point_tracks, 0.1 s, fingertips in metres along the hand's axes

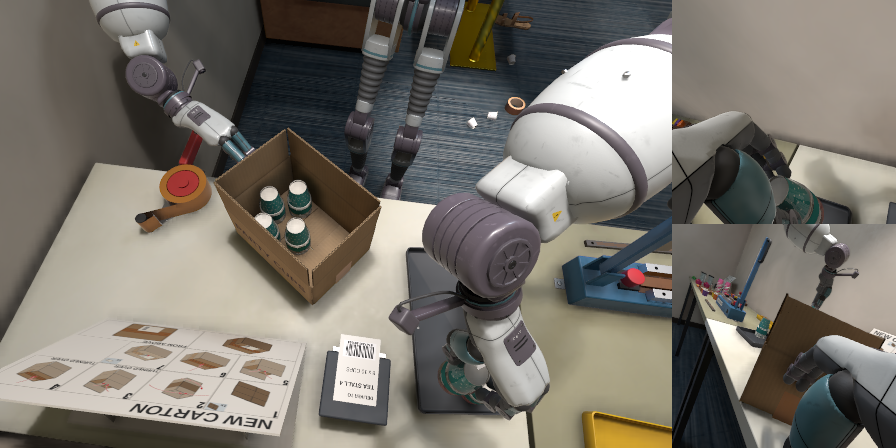R -216 -148 861, 39 57 73, 63 41 -66, 110, tips 22 -7 153, 30 123 155, 6 124 154. L 191 210 510, -5 46 89, -68 -67 31, 38, tips 21 -29 153, 30 -87 154, 6 -88 154. Base. Camera 784, 3 -45 -89
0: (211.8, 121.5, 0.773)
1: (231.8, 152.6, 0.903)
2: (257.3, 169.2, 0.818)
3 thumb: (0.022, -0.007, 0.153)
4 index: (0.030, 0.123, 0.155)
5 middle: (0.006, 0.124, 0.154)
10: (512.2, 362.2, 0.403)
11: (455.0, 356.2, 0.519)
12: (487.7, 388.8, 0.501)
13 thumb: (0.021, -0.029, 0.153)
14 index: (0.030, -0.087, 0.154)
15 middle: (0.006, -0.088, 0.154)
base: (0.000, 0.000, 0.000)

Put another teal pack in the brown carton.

0: (211.7, 121.5, 0.773)
1: (231.6, 152.6, 0.903)
2: (257.2, 169.2, 0.818)
3 thumb: (0.022, -0.008, 0.153)
4 index: (0.030, 0.124, 0.154)
5 middle: (0.006, 0.124, 0.155)
10: (510.8, 329.7, 0.367)
11: (454.1, 334.7, 0.480)
12: (480.5, 359.1, 0.468)
13 thumb: (0.022, -0.037, 0.152)
14 index: (0.030, -0.082, 0.153)
15 middle: (0.006, -0.085, 0.153)
